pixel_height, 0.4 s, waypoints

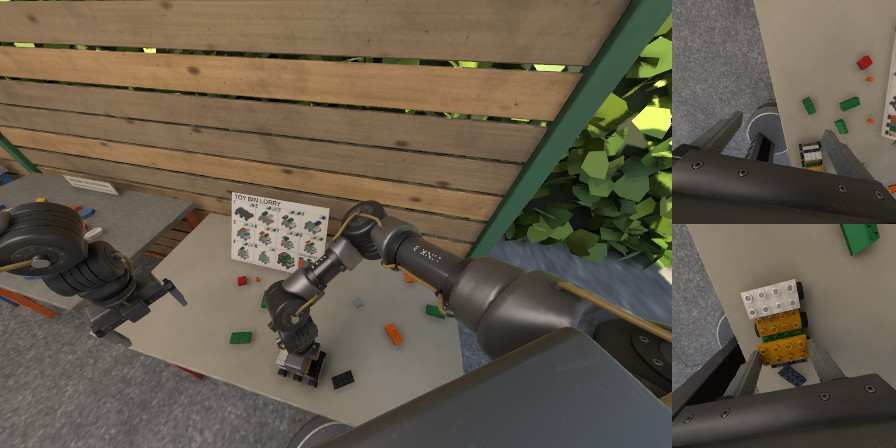R -86 724 195, 0 100 1, 27 -1 96, 63. L -419 521 219, 0 100 0, 63 0 78, 110. Base. Camera 816, 0 70 72, 100 0 0

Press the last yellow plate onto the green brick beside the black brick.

R305359068500500500489 L155319294 B500500500
